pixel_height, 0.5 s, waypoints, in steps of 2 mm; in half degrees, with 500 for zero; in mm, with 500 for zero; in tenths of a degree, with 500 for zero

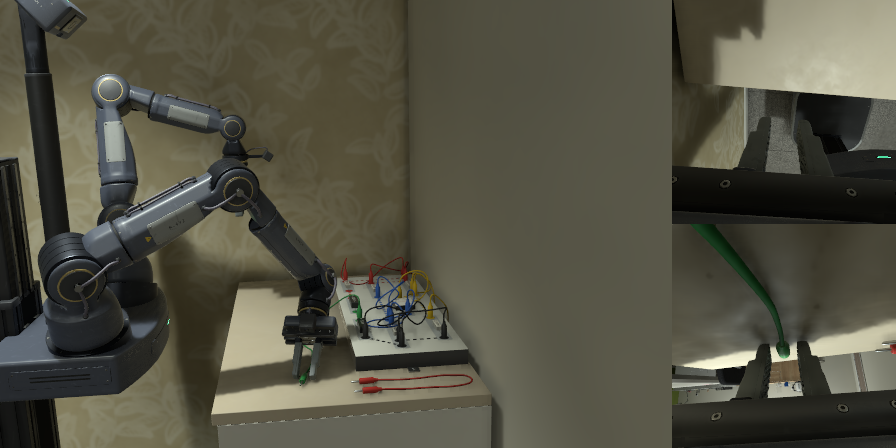R -83 555 1225, -12 64 -76, 99 0 -16, 24. L -271 303 1711, 1 100 0, 9 0 -100, 25. Base. Camera 1371, -1 20 98, 100 3 0

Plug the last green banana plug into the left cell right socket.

R303371408501500500476 L239210534
